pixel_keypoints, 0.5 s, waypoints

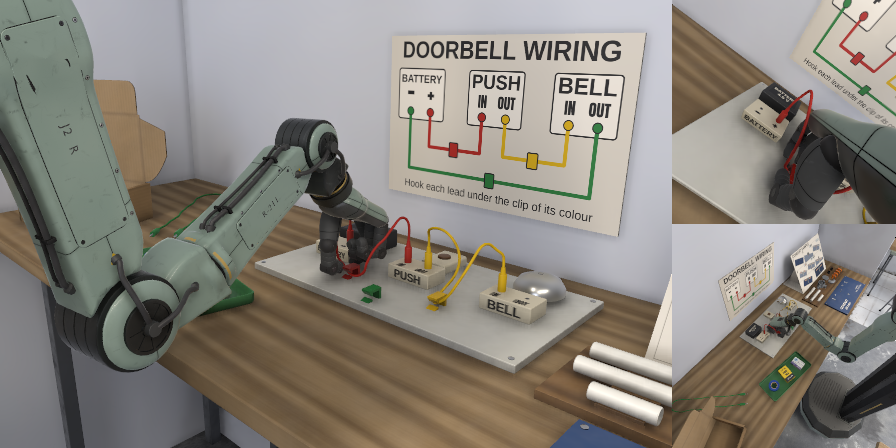R 19 78 1005, -4 95 32, 68 -21 70, 11, tips 22 35 128, 23 76 131, 8 53 89, -14 49 80. Camera 377, 0 -96 -29

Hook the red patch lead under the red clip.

R499343440482453459496449454t500502500i500500500m500500500r500500500
